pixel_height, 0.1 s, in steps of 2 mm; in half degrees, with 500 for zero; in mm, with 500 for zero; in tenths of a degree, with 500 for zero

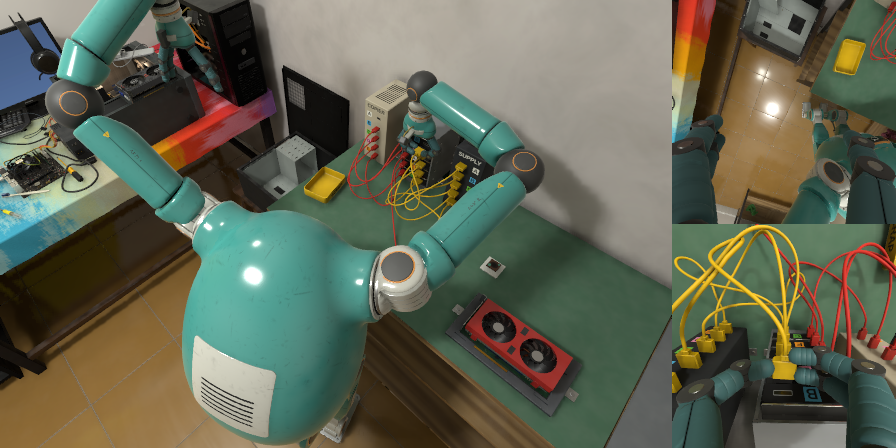R 203 751 837, 10 99 13, -78 0 62, 15, tips 0 -18 130, 12 12 130, -12 17 131. L -369 502 847, 0 100 0, 91 0 -41, 126, tips 0 75 145, 12 -74 147, -12 -74 147. Base. Camera 1722, -3 79 62, 100 4 0

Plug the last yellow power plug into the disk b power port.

R418151486499499500485t500509495i500497499m500488494 L191079610
